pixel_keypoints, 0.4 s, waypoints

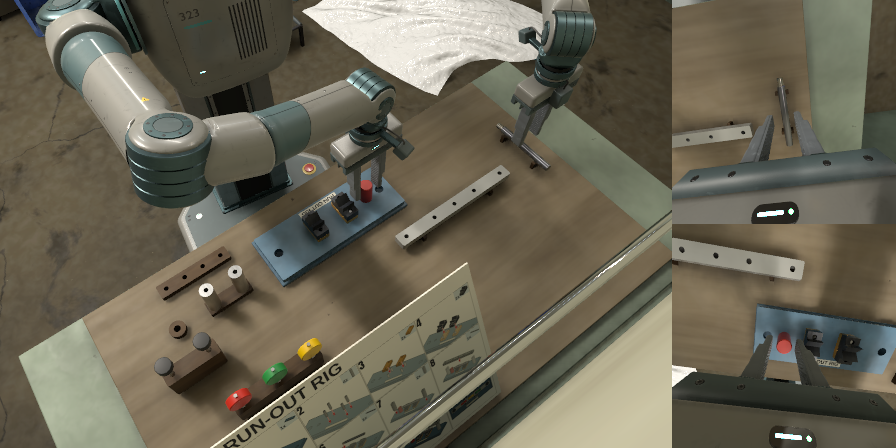R 60 -75 1087, 4 50 87, -81 52 -27, 42. L 400 -190 1133, 3 50 87, 81 -52 27, 38. Base. Camera 977, -4 -50 -87

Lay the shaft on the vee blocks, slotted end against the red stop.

R526375470538422472514443473 L702319525 B500500500
